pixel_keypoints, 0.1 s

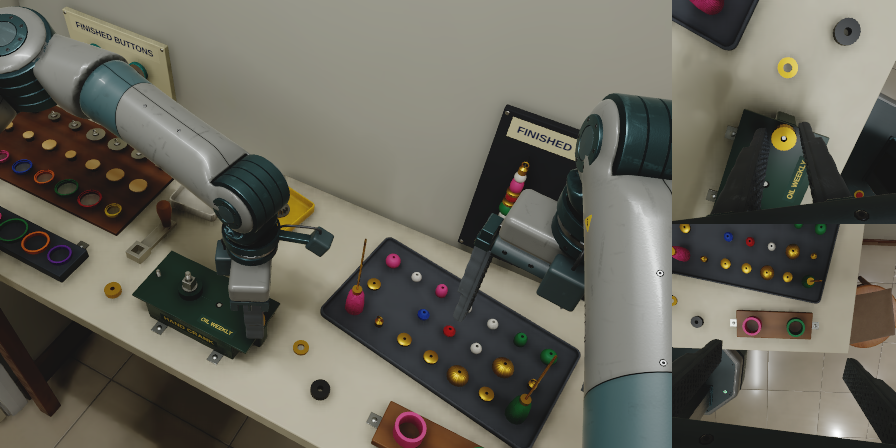R 191 118 616, -7 65 76, 83 46 -31, 128. L -115 135 881, -7 65 76, 2 76 -65, 32. Camera 822, 7 -65 -76

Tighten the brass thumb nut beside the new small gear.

R731568500623618500759732500 L417564500429658505410619495
